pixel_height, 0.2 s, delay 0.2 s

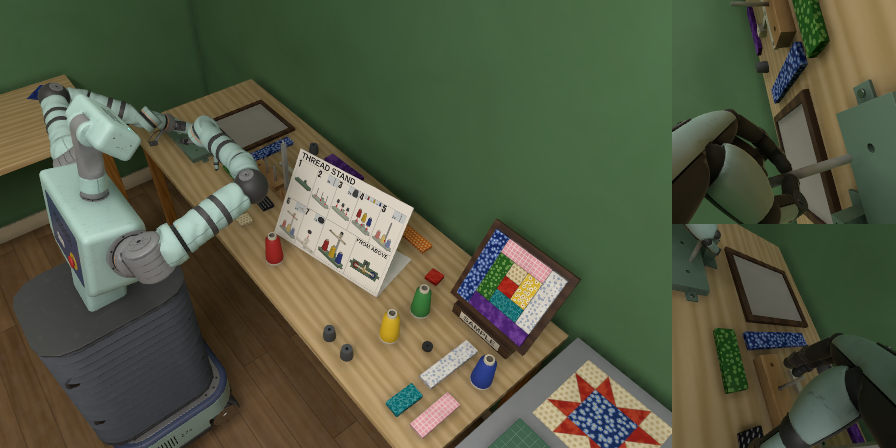R -362 1089 1331, 0 100 -1, 28 1 96, 81, tips 13 -10 103, 18 89 104, 3 90 105. L -531 1187 1605, 8 70 71, -100 1 10, 0, tips 15 -30 90, 16 -46 91, 5 -38 52. Base. Camera 1287, 0 72 69, 100 -1 0

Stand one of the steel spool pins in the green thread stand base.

R209154166501483500500 L193134089500503500501t501495498i501505497m500500501 B500500500
